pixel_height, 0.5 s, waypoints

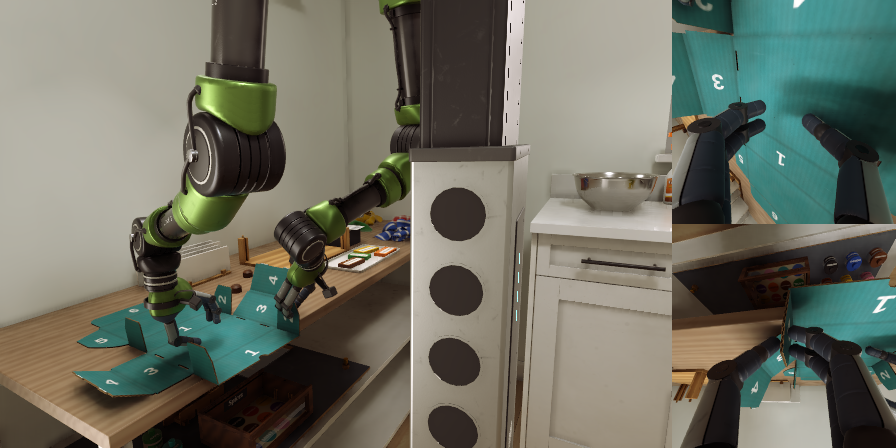R -109 347 877, -37 86 35, -60 7 -80, 8, tips 0 -13 145, 12 13 147, -12 12 147. L -293 372 831, 35 79 51, -45 62 -65, 40, tips 0 29 145, 12 -28 147, -12 -28 147. Base. Camera 407, -1 18 98, 100 3 0

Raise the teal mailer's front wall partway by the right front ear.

R290306060500500500492t500507498i500494499m500493499 L203331029500500500525t500525501i500500501m500500501
